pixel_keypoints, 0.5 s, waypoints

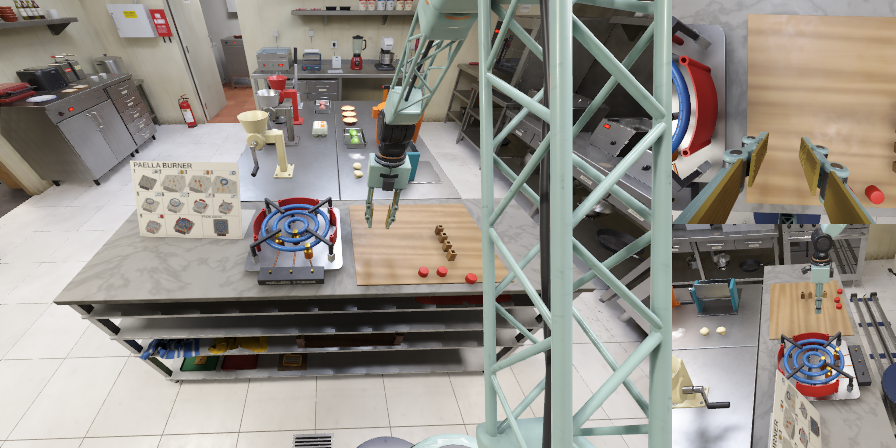R 155 -12 897, -1 74 67, 100 7 -5, 50. Camera 726, 0 -75 -67

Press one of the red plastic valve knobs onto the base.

R599512419581556410598546441
